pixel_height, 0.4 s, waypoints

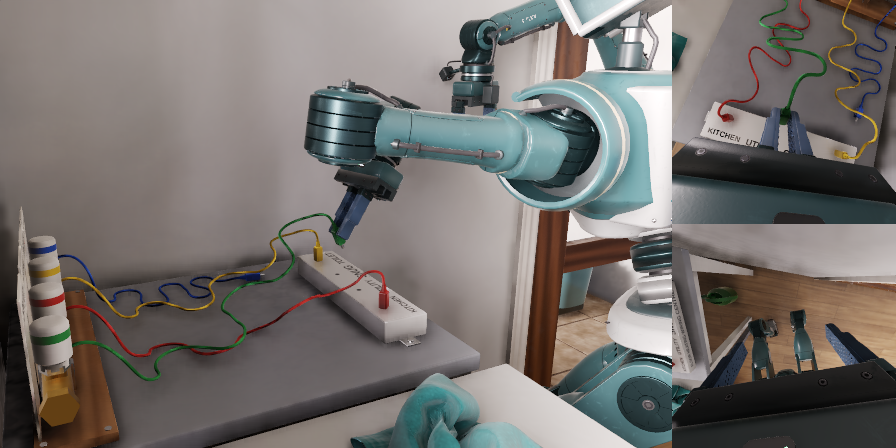R 286 182 1260, 0 100 0, 66 0 75, 110. L 8 280 935, -46 82 -34, -55 4 83, 13. Base. Camera 418, 0 28 96, 100 0 0

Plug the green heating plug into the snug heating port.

R472139236500500500500 L339229119483497529487 B500500500
